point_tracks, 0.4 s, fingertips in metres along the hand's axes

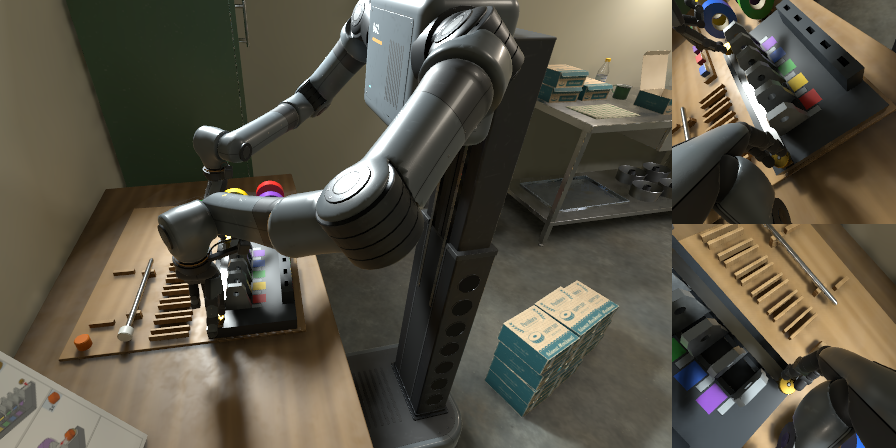R -264 -8 1013, 53 56 64, -78 62 10, 96, tips 17 -10 123, 29 105 124, 6 104 124, -13 41 66. L -239 186 740, 8 99 12, 25 9 -96, 96, tips 17 10 123, 29 -104 124, 6 -102 125, -13 -40 67. Base. Camera 673, 2 -83 -56
0: (202.8, 192.4, 0.937)
1: (252.8, 206.5, 1.008)
2: (220.1, 233.3, 1.019)
3 thumb: (0.017, -0.010, 0.123)
4 index: (0.029, 0.105, 0.124)
5 middle: (0.006, 0.104, 0.124)
6 ring: (-0.013, 0.041, 0.066)
10: (205.8, 258.2, 0.726)
11: (211.3, 329.1, 0.684)
12: (214.6, 309.0, 0.796)
13 thumb: (0.017, 0.010, 0.123)
14 index: (0.029, -0.104, 0.124)
15 middle: (0.006, -0.102, 0.125)
16 ring: (-0.013, -0.040, 0.067)
base: (0.000, 0.000, 0.000)

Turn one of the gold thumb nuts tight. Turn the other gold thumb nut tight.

0: (206.4, 189.3, 0.971)
1: (242.3, 222.7, 0.945)
2: (223.1, 234.2, 1.030)
4 index: (0.029, 0.103, 0.124)
5 middle: (0.006, 0.110, 0.125)
10: (209.0, 263.9, 0.724)
11: (167.0, 324.7, 0.703)
12: (217.9, 312.0, 0.799)
14 index: (0.029, -0.107, 0.123)
15 middle: (0.006, -0.111, 0.123)
base: (0.000, 0.000, -0.001)
